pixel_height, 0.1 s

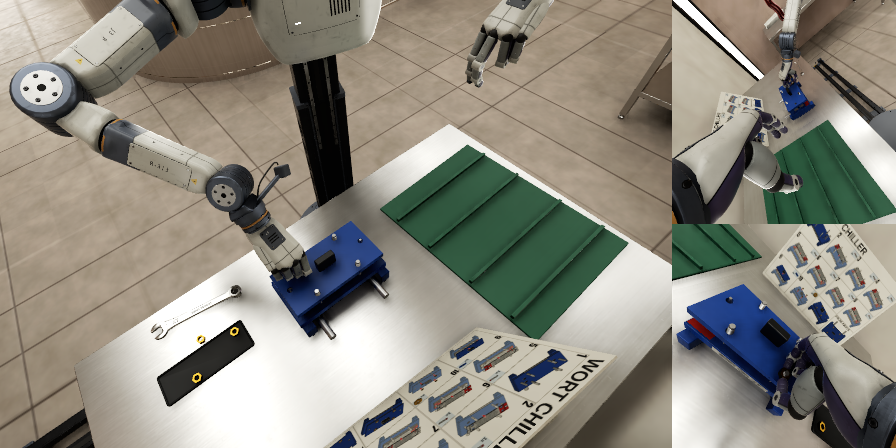R -158 662 359, -1 100 1, 70 1 -71, 6, tips 17 32 106, 18 61 108, 6 44 74, -10 40 66, -22 39 59. L 245 398 609, 0 100 0, 78 0 63, 70, tips 15 -5 125, 24 -89 125, 6 -89 125, -10 -40 66, -22 -40 59. Base. Camera 745, -9 82 57, 99 10 0

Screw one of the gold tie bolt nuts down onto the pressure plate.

R294266083499549500494t502513493i503486492m500500498r500500498l501500498 L490066347500500500501t500500500i500500500m500499500l500500500 B500500500
